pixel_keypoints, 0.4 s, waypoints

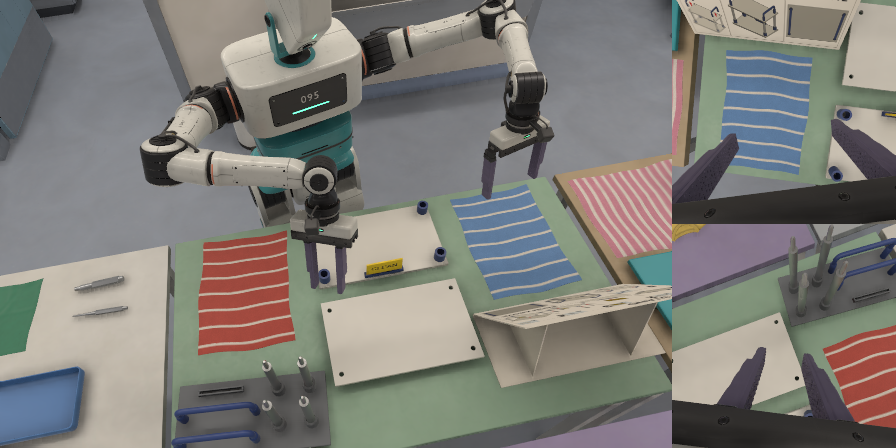R -17 130 997, 5 86 51, -94 -14 32, 50. L 429 -102 1133, 13 69 71, -90 38 -21, 128. Base. Camera 1142, -5 -58 -81

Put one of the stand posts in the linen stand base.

R455555483482626481450633460 L679377500 B500500500
